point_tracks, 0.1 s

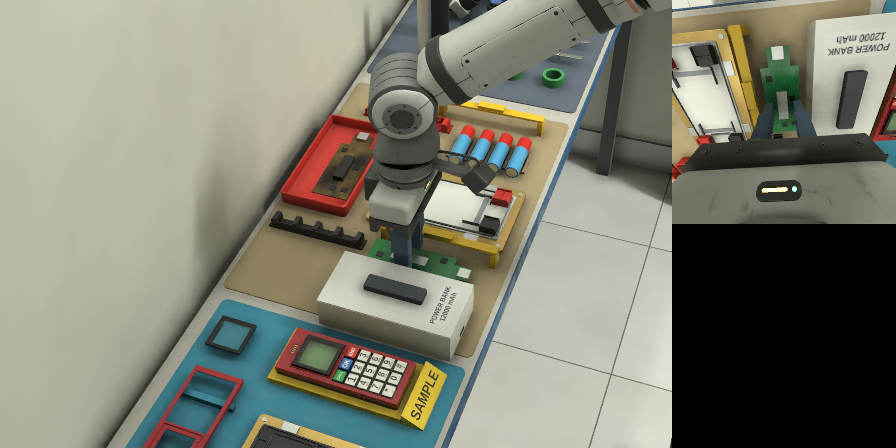R 85 29 1197, 7 72 69, -40 66 -64, 27. Camera 896, -7 -71 -70
0: (404.8, 171.1, 1.114)
1: (414.1, 234.7, 1.212)
2: (400.2, 261.4, 1.182)

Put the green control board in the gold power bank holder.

0: (404.6, 173.2, 1.118)
1: (413.8, 236.4, 1.216)
2: (400.1, 263.0, 1.186)
